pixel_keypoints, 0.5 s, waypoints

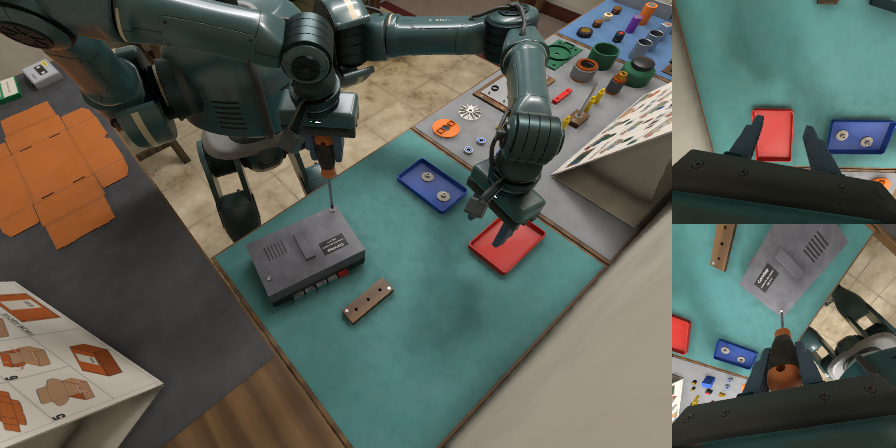R -16 -121 636, 9 43 90, -98 -10 15, 31. L 268 4 663, 6 56 83, -46 -72 52, 55. Base. Camera 676, -5 -56 -83

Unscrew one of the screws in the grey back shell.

R483321497498396502485395494 L671437500 B500500500
